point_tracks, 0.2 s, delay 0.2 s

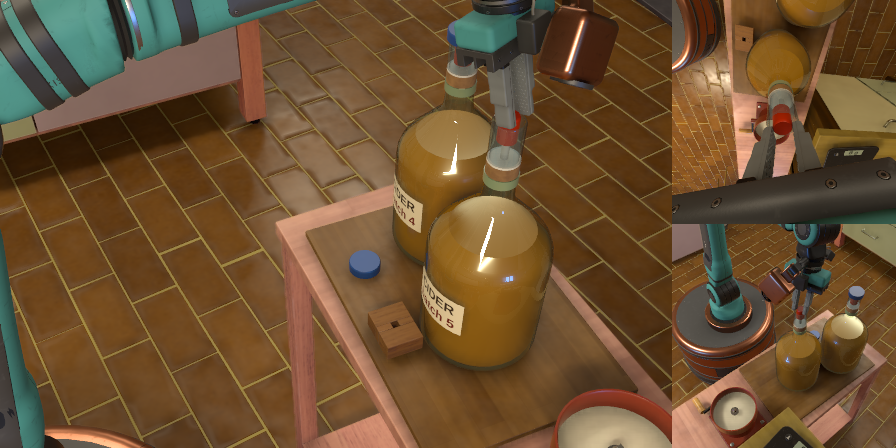R 193 -124 954, 20 81 55, 69 -51 51, 22. Camera 975, -1 -71 -70
0: (503.3, 2.9, 0.889)
1: (501.8, 117.3, 0.943)
2: (524.9, 100.0, 0.965)

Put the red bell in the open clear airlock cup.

0: (502.8, 4.5, 0.890)
1: (497.0, 121.8, 0.941)
2: (528.3, 98.3, 0.970)
